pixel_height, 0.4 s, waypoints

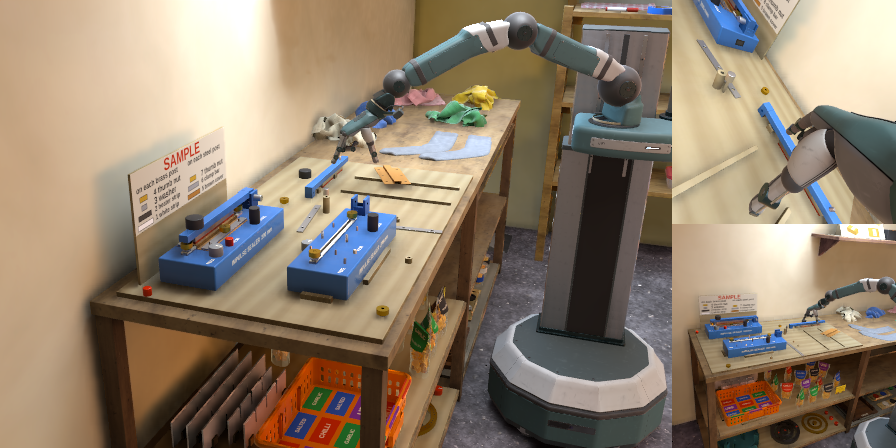R 56 600 1988, 0 100 0, -99 0 -11, 71, tips 16 -12 123, 15 105 124, 6 43 74. Base. Camera 701, 0 37 93, 100 -1 0

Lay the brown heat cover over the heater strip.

R353158101500500500500t500500500i500501500m500500500 B405500499
